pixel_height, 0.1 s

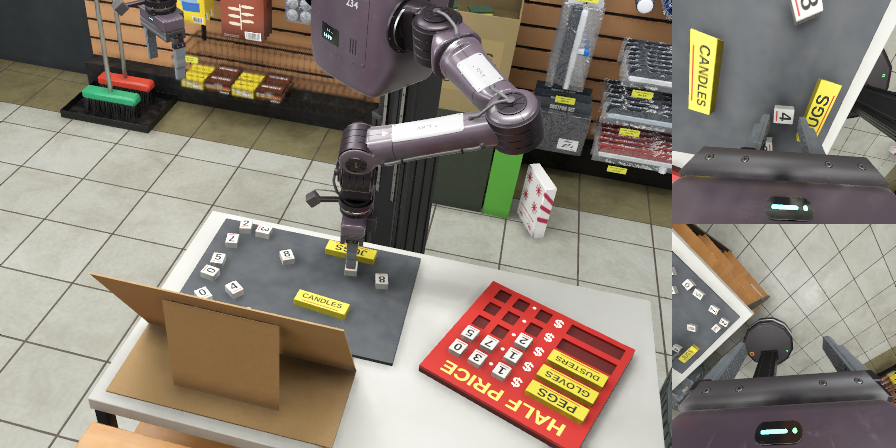R -336 753 1502, 0 100 0, -64 0 77, 110. L 83 1030 1201, 1 100 0, 11 0 99, 40. Base. Camera 1084, 3 62 78, 100 -5 0

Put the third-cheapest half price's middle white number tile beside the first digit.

R165062331500500500500 L351255052500500500500 B500500500
